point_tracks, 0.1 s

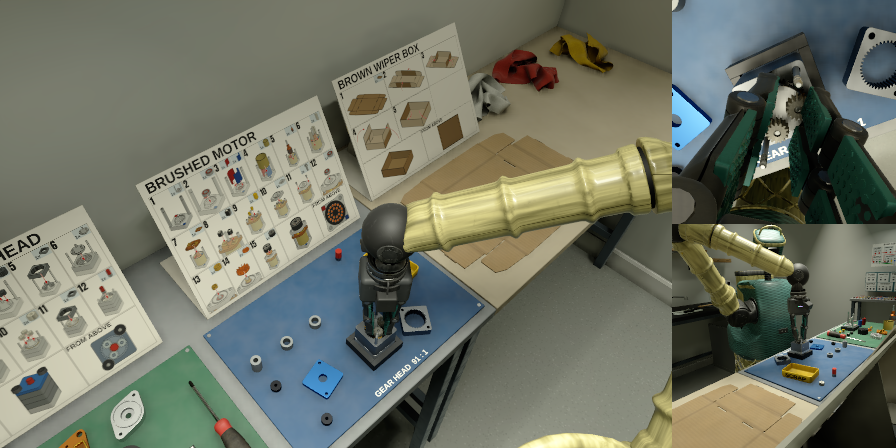R 76 167 924, -2 67 74, 100 0 3, 20. Camera 890, 1 -67 -74
0: (383.5, 276.9, 0.834)
1: (366.5, 316.7, 0.923)
2: (388.9, 316.5, 0.924)

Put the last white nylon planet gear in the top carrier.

0: (384.6, 270.1, 0.821)
1: (367.3, 311.2, 0.910)
2: (389.9, 311.0, 0.911)
